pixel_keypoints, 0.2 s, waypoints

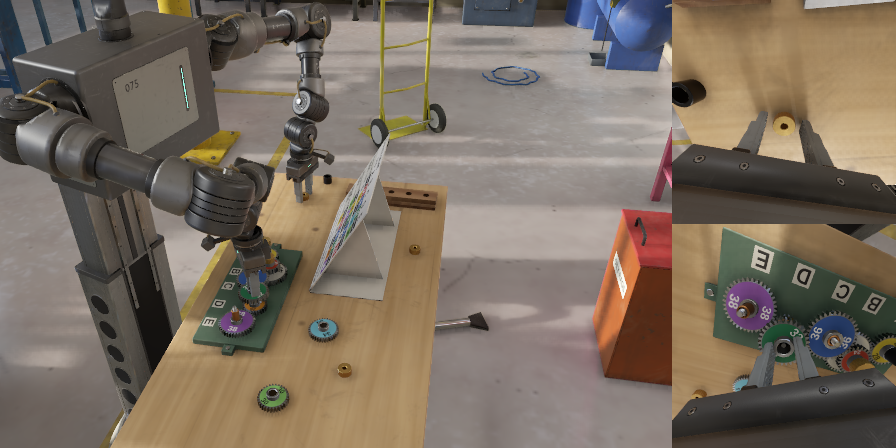R -189 143 1403, 2 83 56, -35 -52 78, 27. L -97 -90 1859, 2 83 56, -48 50 -72, 45. Base. Camera 988, -2 -83 -56

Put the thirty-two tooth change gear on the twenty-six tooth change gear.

R412535506419601513416593498 L465402500462462500473447500 B500500500
